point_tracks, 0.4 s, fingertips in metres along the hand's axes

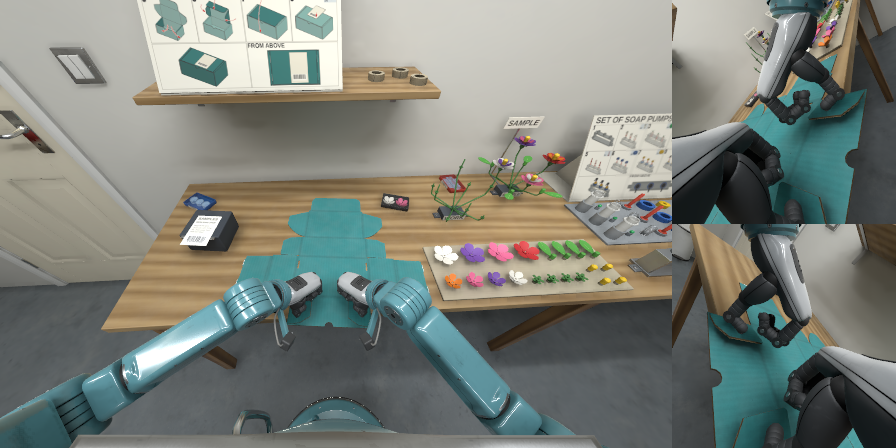R 32 198 591, -7 61 79, -63 -64 44, 7, tips 16 17 106, 20 35 72, 6 44 74. L -63 198 590, 7 61 79, -63 64 -44, 7, tips 16 -17 107, 20 -35 72, 6 -43 74. Base. Head 0 48. Camera 585, 0 -67 -74
0: (353.1, 279.7, 0.496)
1: (350.5, 302.3, 0.585)
2: (343.7, 294.3, 0.597)
3 thumb: (0.016, 0.017, 0.106)
4 index: (0.020, 0.035, 0.072)
5 middle: (0.006, 0.044, 0.074)
10: (302.7, 279.9, 0.495)
11: (307.6, 302.5, 0.584)
12: (314.6, 294.3, 0.596)
13 thumb: (0.016, -0.017, 0.107)
14 index: (0.020, -0.035, 0.072)
15 middle: (0.006, -0.043, 0.074)
base: (0.000, 0.000, 0.000)
head: (0.001, 0.836)

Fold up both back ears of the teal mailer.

0: (358.7, 264.4, 0.451)
1: (355.4, 290.8, 0.541)
2: (345.9, 284.3, 0.549)
3 thumb: (0.016, 0.017, 0.107)
4 index: (0.020, 0.035, 0.073)
5 middle: (0.006, 0.043, 0.074)
10: (295.7, 264.8, 0.451)
11: (301.7, 291.1, 0.541)
12: (311.4, 284.4, 0.549)
14 index: (0.019, -0.035, 0.072)
head: (0.000, 0.833)
